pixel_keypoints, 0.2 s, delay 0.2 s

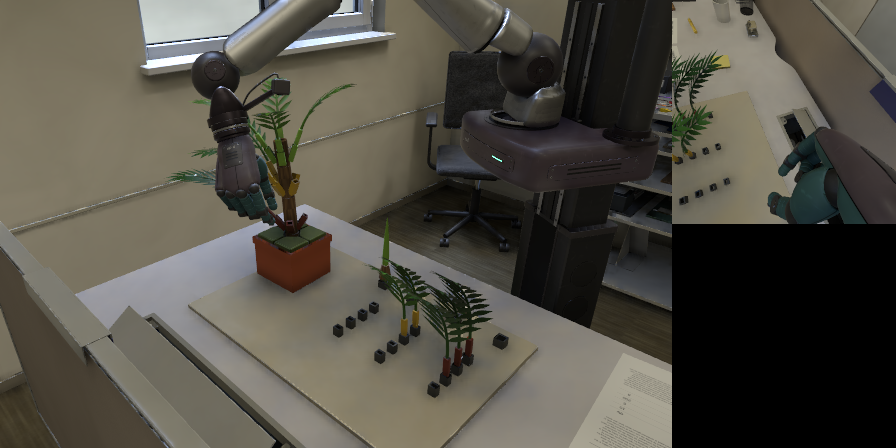R -111 -22 885, 34 67 66, -2 70 -71, 11, tips 15 28 124, 15 65 125, 7 43 74, -10 40 66, -21 39 60. Base. Camera 673, -1 -89 -45

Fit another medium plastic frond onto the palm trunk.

R457512492483556507488572514t500500500i500500500m500499500r500500500l500500500 B500500500
